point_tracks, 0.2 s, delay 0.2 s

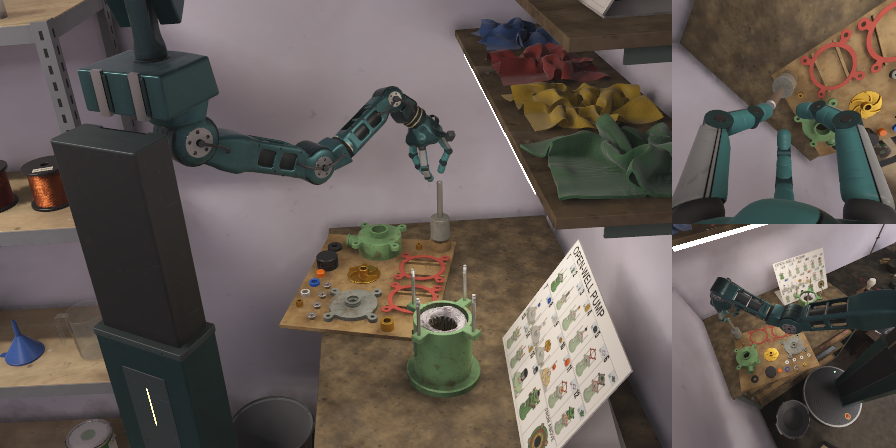R 254 -140 1875, 25 83 50, -94 33 -7, 33, tips 0 -25 152, 22 13 152, -22 12 152. Base. Camera 1041, -8 -88 -47
0: (421.9, 130.1, 1.815)
1: (439.9, 167.3, 1.877)
2: (421.3, 173.8, 1.873)
3: (0.000, -0.025, 0.152)
4: (0.022, 0.013, 0.152)
5: (-0.022, 0.012, 0.152)
base: (0.000, 0.000, 0.000)

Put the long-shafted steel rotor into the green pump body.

0: (429.3, 131.9, 1.831)
1: (447.9, 167.9, 1.893)
2: (429.6, 175.0, 1.889)
5: (-0.022, 0.013, 0.152)
